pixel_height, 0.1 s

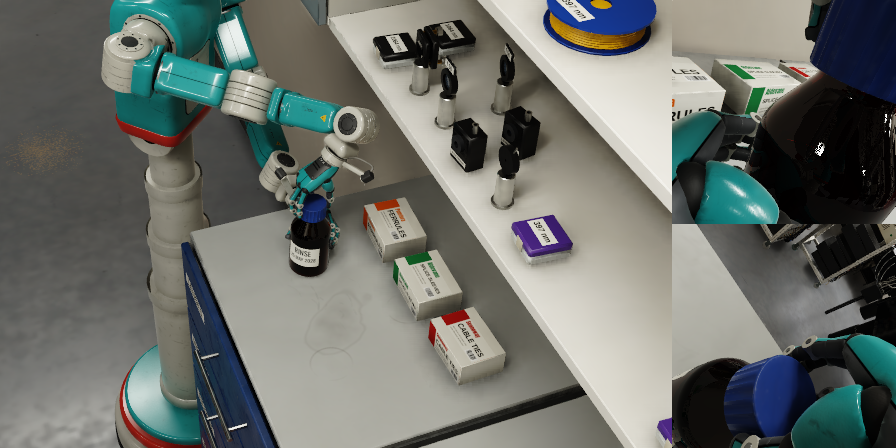R -13 1229 1396, 0 100 0, -90 0 -43, 44, tips 10 6 82, 16 59 83, 4 61 83, -6 26 43, -14 26 40. L -13 1304 1400, -10 26 -96, -99 0 10, 63, tips 13 12 80, 15 -61 83, 4 -60 84, -7 -61 81, -17 -56 72. Camera 1362, 1 67 74, 100 -2 0

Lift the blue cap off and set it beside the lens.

R313207134500500500481t503536485i498481498m500480495r500500498l500500499 L313239057500500500485t496455498i499531494m500525494r501508500l500502500
